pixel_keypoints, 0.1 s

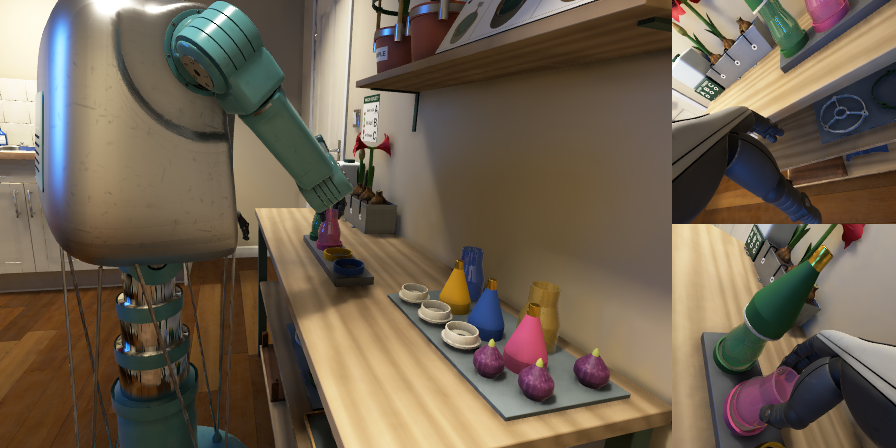R -18 -26 1142, -5 97 24, 59 -16 79, 44, tips 15 15 124, 21 74 126, 4 74 125. L -340 48 1207, -5 97 24, -77 11 -63, 96, tips 15 12 123, 21 -106 124, 4 -106 125. Base. Camera 368, 5 -97 -24

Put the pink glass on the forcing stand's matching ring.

R495428500485489497500484503t500499500i500503500m500503500 L393466500 B500500500
